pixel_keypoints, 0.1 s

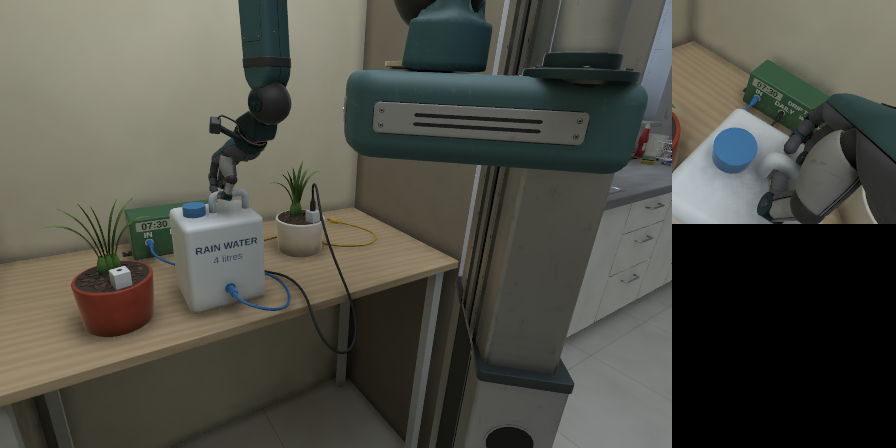R -244 -51 813, -25 95 16, -55 -28 79, 13, tips 16 26 105, 18 66 106, 6 43 73. Base. Camera 466, 4 -93 -35

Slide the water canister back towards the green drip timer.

R394376500384465497379459503t500497502i499505503m500500501 B500500500
